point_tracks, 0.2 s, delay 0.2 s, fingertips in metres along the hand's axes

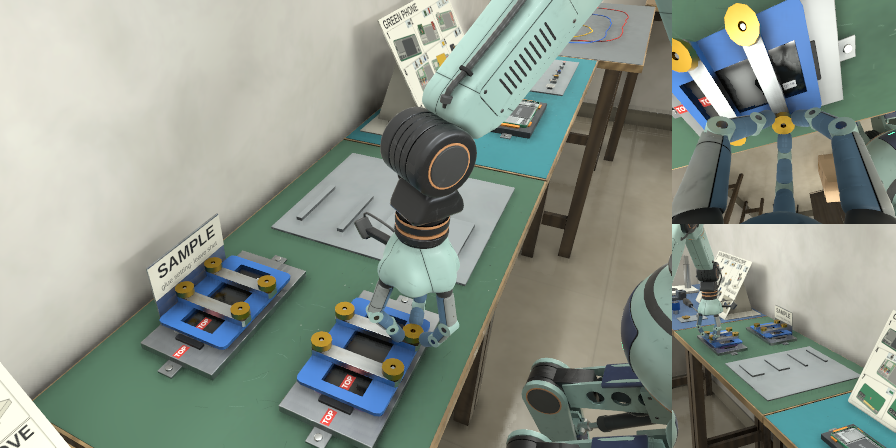R 99 134 691, 3 82 56, 97 -15 17, 22, tips 0 -20 145, 17 9 145, -15 10 145. Base. Camera 554, -2 -83 -56
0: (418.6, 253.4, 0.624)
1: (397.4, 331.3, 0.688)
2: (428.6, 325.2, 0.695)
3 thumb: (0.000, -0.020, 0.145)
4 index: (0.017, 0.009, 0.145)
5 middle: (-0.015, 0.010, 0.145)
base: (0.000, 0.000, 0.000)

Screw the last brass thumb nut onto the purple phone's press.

0: (418.3, 253.6, 0.624)
1: (403.2, 326.1, 0.696)
2: (423.3, 331.2, 0.687)
3 thumb: (0.000, -0.012, 0.142)
4 index: (0.005, 0.003, 0.139)
5 middle: (-0.004, 0.002, 0.139)
